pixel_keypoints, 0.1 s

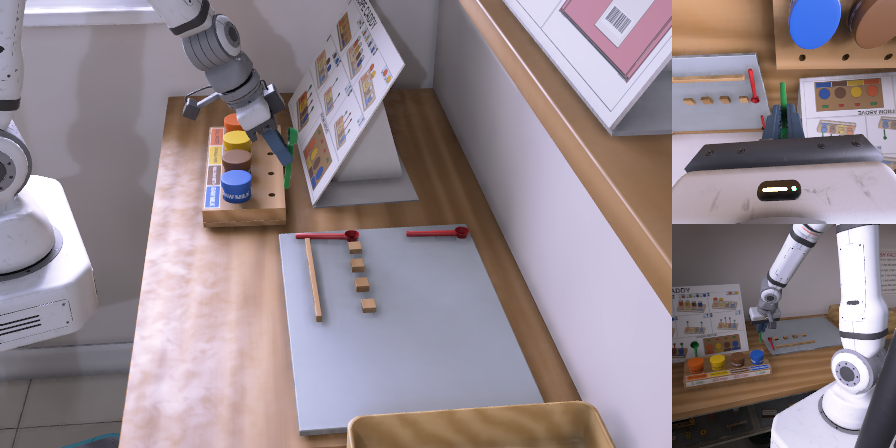R -85 -114 1394, 45 71 55, -17 -53 83, 8. Camera 1626, 1 -83 -55

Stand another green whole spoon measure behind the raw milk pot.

R397304510439391509439383505
